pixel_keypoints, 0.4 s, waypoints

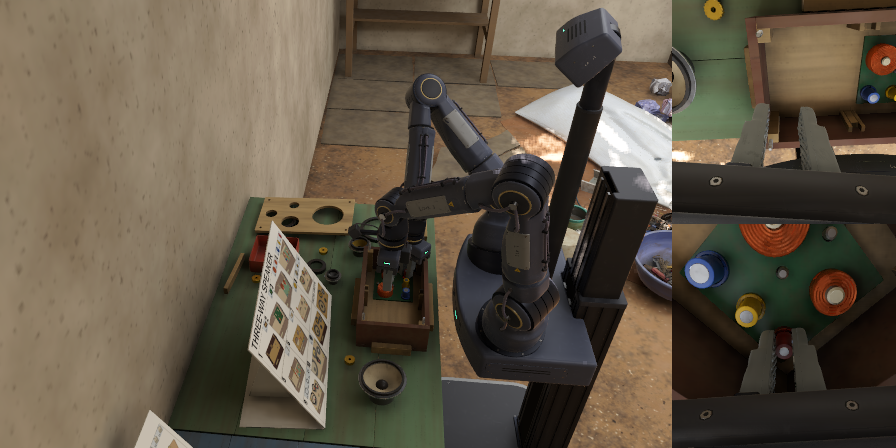R 198 136 1732, -3 80 59, -71 -44 55, 13. L 126 138 1470, -1 79 62, 24 -60 77, 24. Base. Camera 1209, 1 -79 -61

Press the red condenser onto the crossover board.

R573520500575575498562564502 L554527500553575500550593500 B500500500
